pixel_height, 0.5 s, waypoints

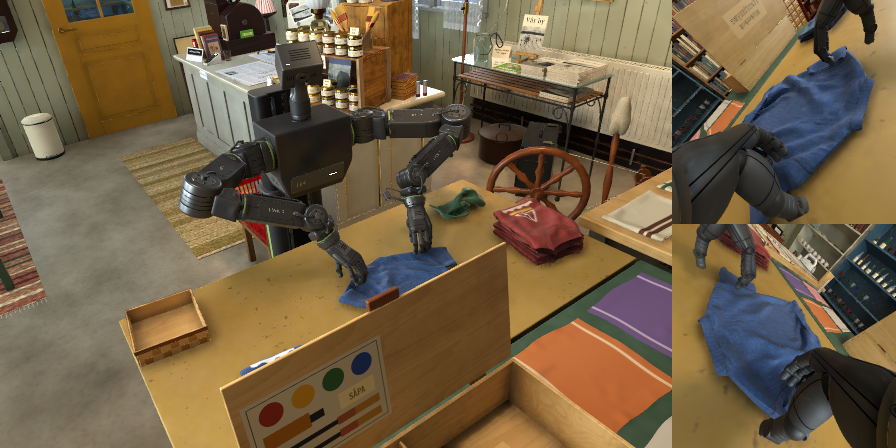R -22 849 1125, 0 100 0, 90 0 -44, 52, tips 13 7 105, 18 72 105, 3 72 105, -11 73 102, -23 73 92. L 172 850 1260, 0 100 0, -12 0 99, 53, tips 13 -6 104, 18 -72 106, 3 -72 105, -10 -73 102, -23 -73 92. Base. Camera 888, -4 52 86, 100 8 0

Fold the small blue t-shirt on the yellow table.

R352282012500500500501t500499500i500500500m500500500r500500500l499503499 L414251012500500500500t500500500i500500500m500500500r500500500l500498499
